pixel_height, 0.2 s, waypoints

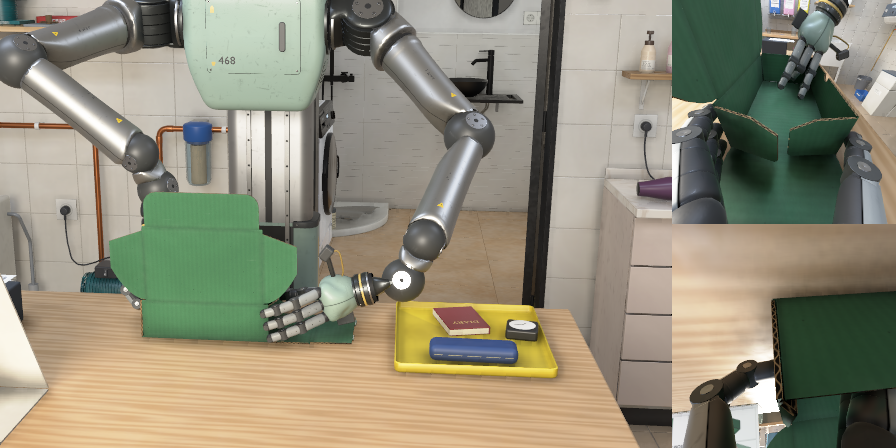R -322 575 1559, 4 89 -46, 100 -6 -2, 9, tips 0 -14 126, 23 94 137, 0 12 127, -23 87 141. L -100 559 1534, -96 27 6, 7 0 100, 126, tips 0 80 143, 23 -78 144, 0 -78 145, -23 -76 146. Base. Camera 595, 0 25 97, 100 -1 0

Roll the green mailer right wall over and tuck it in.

R156314014500499500491t500511495i500499501m500484491r500497501 L276309036499500500499t500495502i500503501m500500500r500500500 B500500500
